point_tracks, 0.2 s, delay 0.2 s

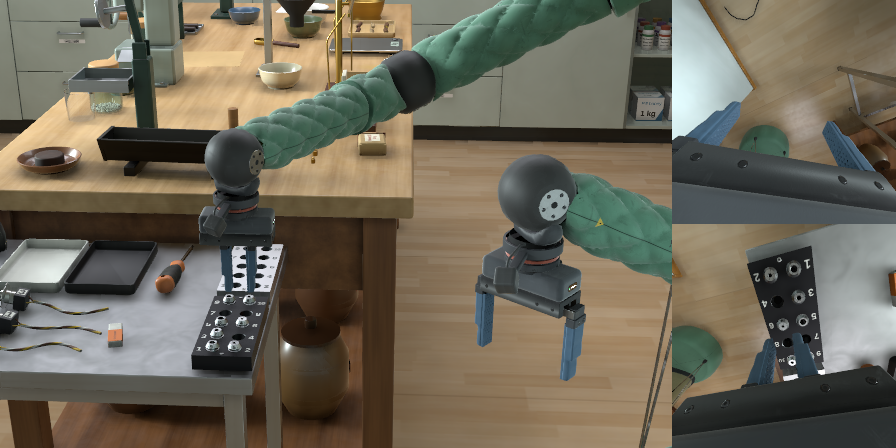R -151 93 1591, 0 92 39, -100 -2 6, 24. L 232 156 1236, 1 92 39, -73 -26 64, 110. Camera 797, -1 -92 -39
0: (235.9, 211.3, 1.544)
1: (252.9, 282.2, 1.589)
2: (225.3, 281.4, 1.592)
10: (530.7, 261.4, 1.190)
11: (480.8, 332.9, 1.278)
12: (570.7, 369.0, 1.195)

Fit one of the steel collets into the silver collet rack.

0: (235.7, 214.7, 1.546)
1: (252.8, 285.4, 1.591)
2: (225.2, 284.7, 1.593)
10: (530.6, 261.5, 1.190)
11: (480.8, 333.0, 1.278)
12: (570.7, 369.0, 1.195)
